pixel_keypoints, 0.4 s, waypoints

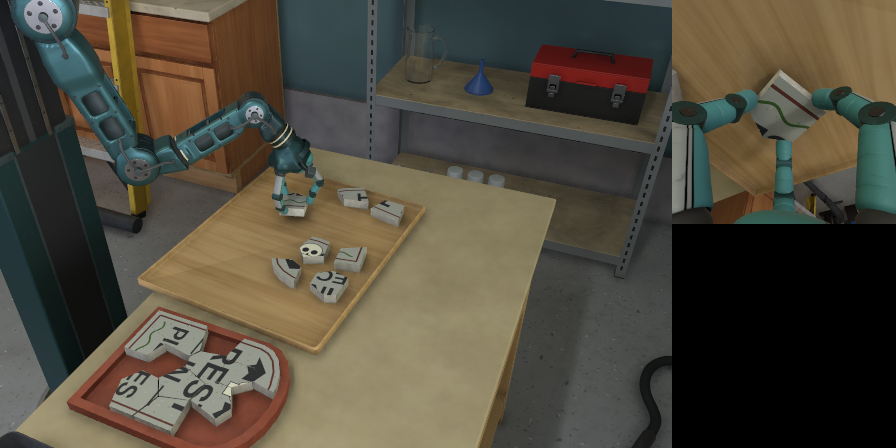R -99 -57 1525, 2 81 59, -100 4 -2, 59, tips 0 -37 152, 34 19 152, -33 19 152. Base. Camera 899, -2 -81 -59

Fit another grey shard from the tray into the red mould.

R452405427470479425442473436t500510497i486492496m515491495 B500500500
